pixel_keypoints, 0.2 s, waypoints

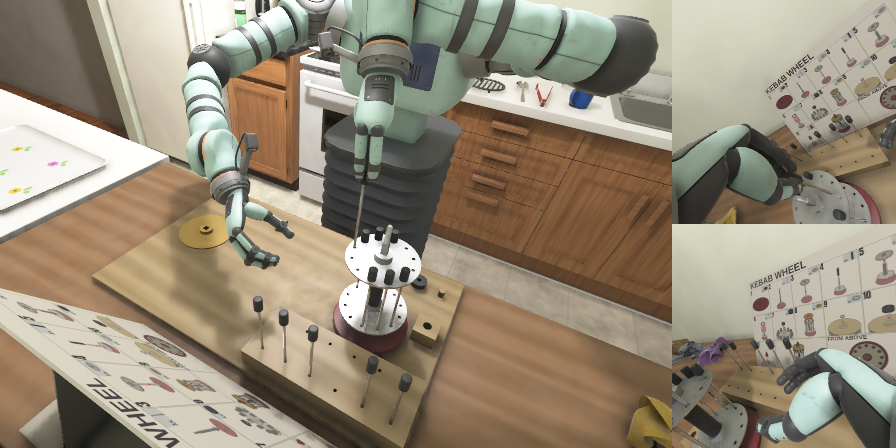R -90 34 573, 84 53 13, -35 70 -62, 40, tips 13 13 105, 18 66 105, 3 66 105. L 36 -72 470, -6 78 63, 6 -62 78, 7, tips 13 -29 105, 18 -49 105, 3 -49 106. Base. Camera 541, 7 -78 -62

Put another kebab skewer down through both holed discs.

R377470500t500500500i500501500m500500500 L537286513526419507526431515t500498500i500501500m500501500 B500500500
